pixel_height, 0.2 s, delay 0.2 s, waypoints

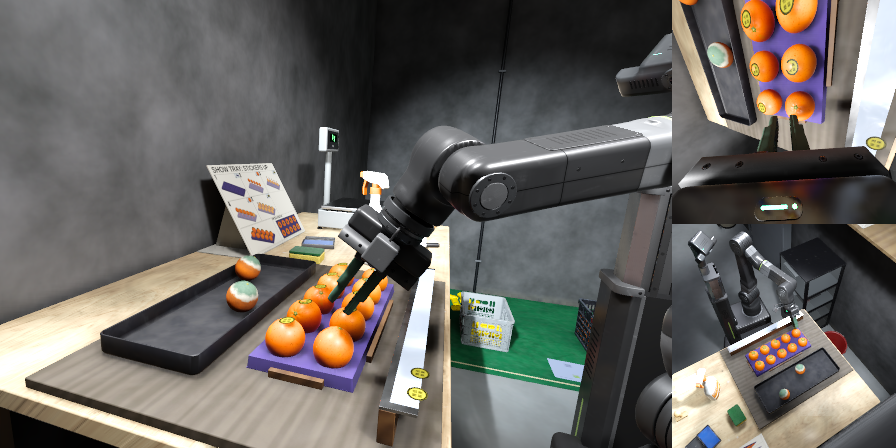R 21 196 467, -51 85 16, 81 53 -25, 16. Base. Camera 319, 1 19 98, 100 -5 0

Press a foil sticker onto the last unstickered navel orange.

R326309104494501481500 B500500500
